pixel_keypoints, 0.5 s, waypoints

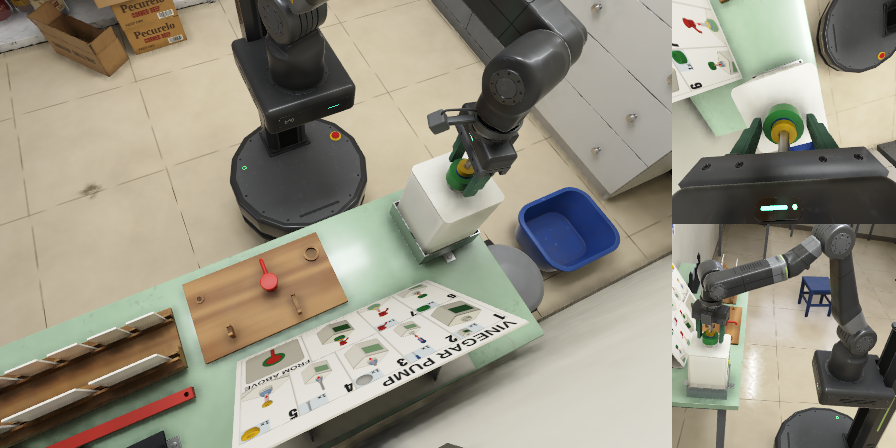R 224 -90 673, -3 43 90, -20 -89 41, 64. Camera 1546, 4 -43 -90

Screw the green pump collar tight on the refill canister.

R652357500649434519603413482
